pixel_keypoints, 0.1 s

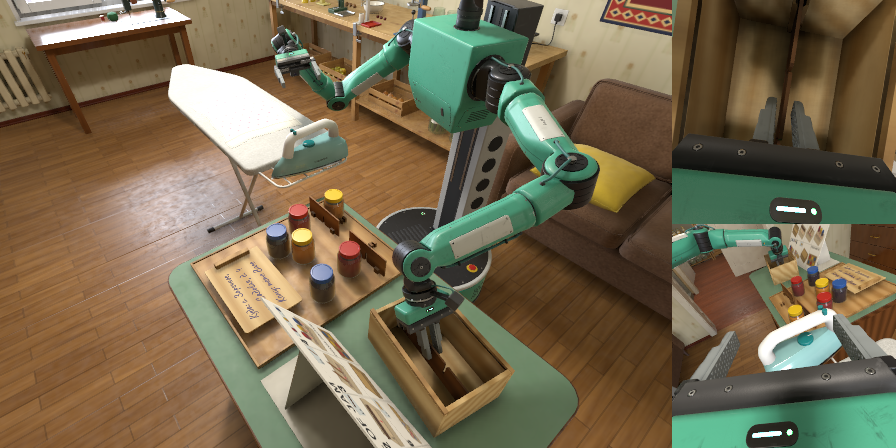R -116 -477 1247, 32 81 -49, -95 28 -16, 110. L 205 269 809, 24 94 25, -89 32 -34, 18. Base. Camera 803, -1 -74 -67

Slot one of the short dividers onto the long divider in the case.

R454251500483277500445290500 L586599478589681479603670479 B500500500
